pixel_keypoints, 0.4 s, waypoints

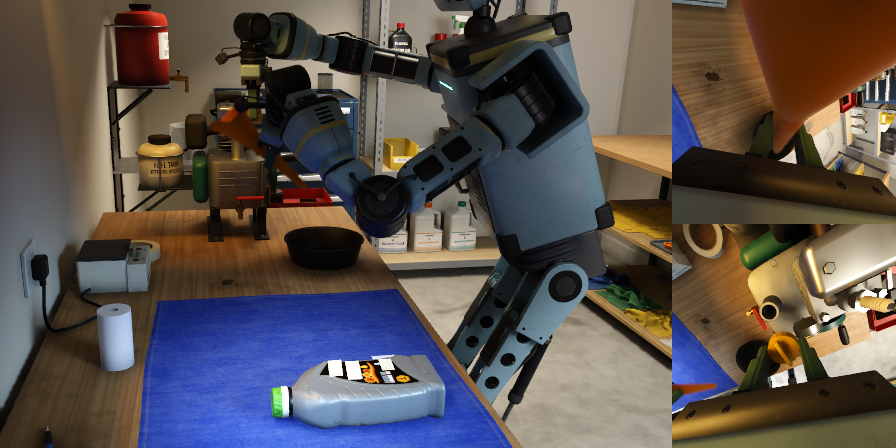R -205 -281 1769, 0 96 29, 3 -29 96, 40. L -138 -144 1521, -21 60 77, 30 -71 64, 28. Base. Camera 1353, 2 -96 -29

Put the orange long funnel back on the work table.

R402264497403337508403336487 L454384449453437449451459450 B500500500
